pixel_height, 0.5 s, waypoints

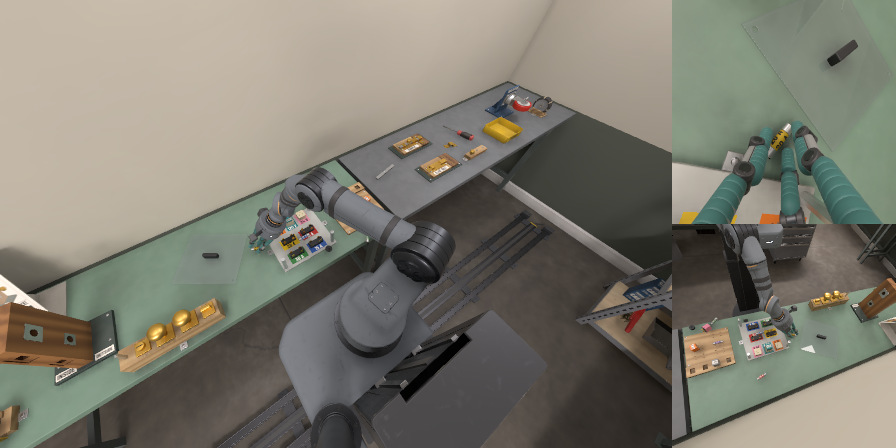R -333 863 481, -54 84 -8, -83 -55 -11, 29. Base. Camera 882, 0 82 57, 100 0 0

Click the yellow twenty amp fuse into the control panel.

R255246013500500500471 B500500500
